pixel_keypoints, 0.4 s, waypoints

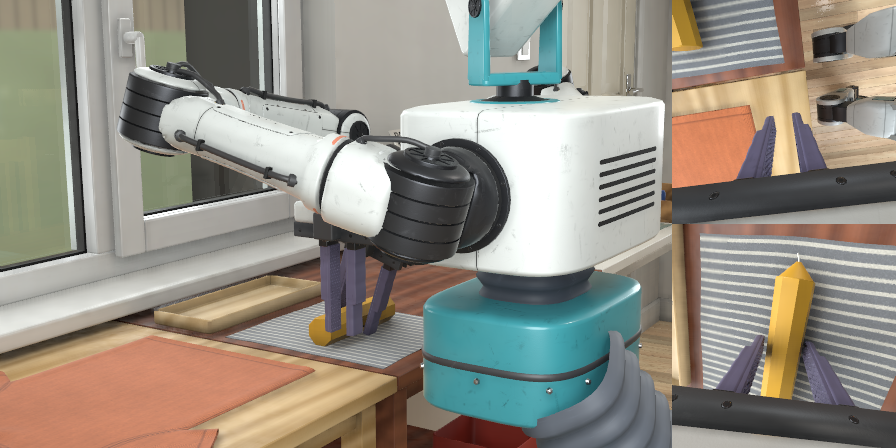R 30 150 1608, -23 91 35, 78 39 -49, 55. L 11 135 1352, 2 98 17, 81 9 -58, 24. Base. Camera 448, -2 -99 -17

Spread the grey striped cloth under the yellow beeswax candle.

R542513494504599495544630492 L505517500 B500500500
